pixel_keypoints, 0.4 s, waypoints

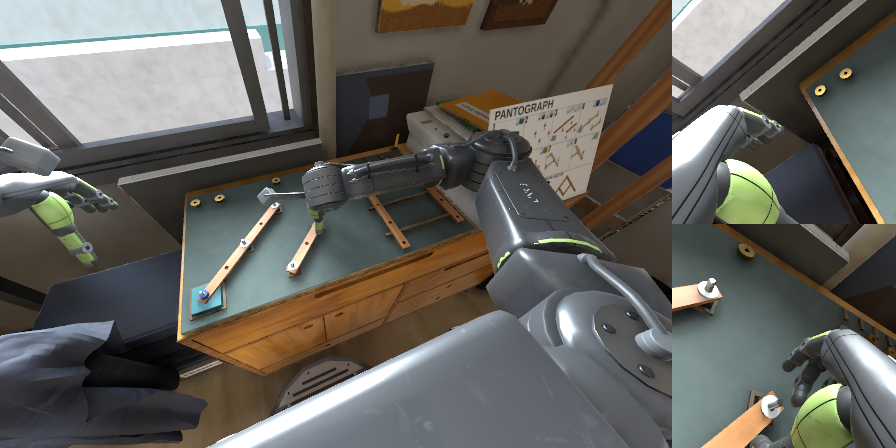R -45 -15 584, -1 63 78, -10 -78 62, 50, tips 18 8 123, 18 92 125, 5 54 107, -10 40 66, -21 39 59. L -385 8 364, 0 63 78, 36 72 -59, 96, tips 15 12 123, 21 -106 124, 4 -106 125, -13 -107 122, -28 -104 102. Base. Head -21 51. Camera 495, 0 -63 -78

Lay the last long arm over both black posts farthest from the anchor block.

R479438500484517474481467523t497481500i506514499m502552518r500500499l500500500 L182416500 B500500500 E501500
